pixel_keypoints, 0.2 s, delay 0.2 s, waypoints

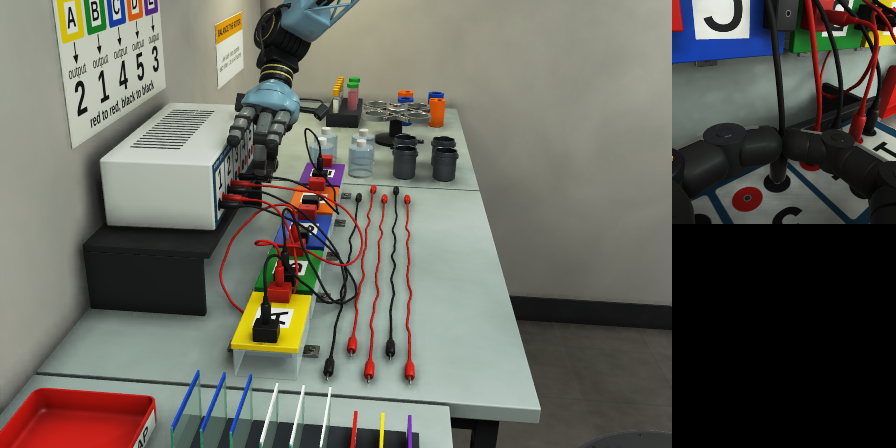R -131 -82 1207, -12 96 -27, -1 -27 -96, 0, tips 0 -14 157, 30 126 155, 0 8 160, -30 126 155. Base. Camera 550, 2 -92 -39

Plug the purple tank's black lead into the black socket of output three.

R429334501419431501418425501t500515490i500500500m500476482r500500500 B500500500
